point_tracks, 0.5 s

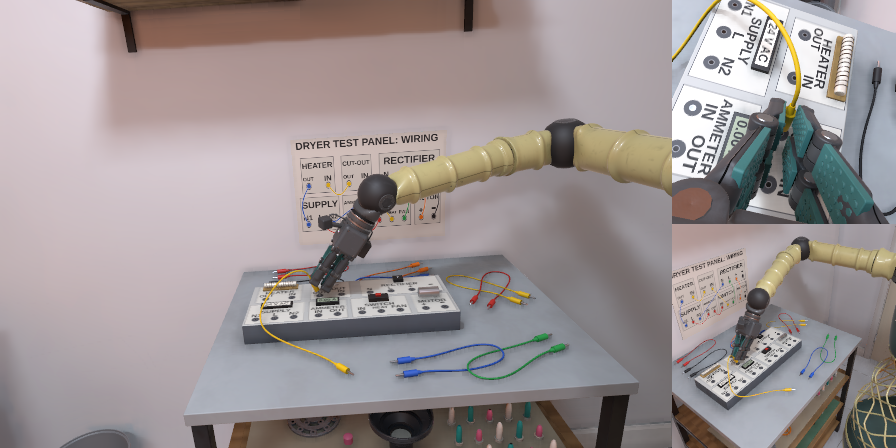R -30 126 982, -52 82 24, -2 -30 96, 10. Camera 499, -6 -95 -30
0: (349.5, 235.5, 0.953)
1: (321.5, 281.4, 0.968)
2: (321.7, 275.8, 0.996)

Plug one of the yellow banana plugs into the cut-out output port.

0: (349.4, 237.8, 0.955)
1: (321.5, 282.6, 0.975)
2: (321.5, 278.9, 0.994)
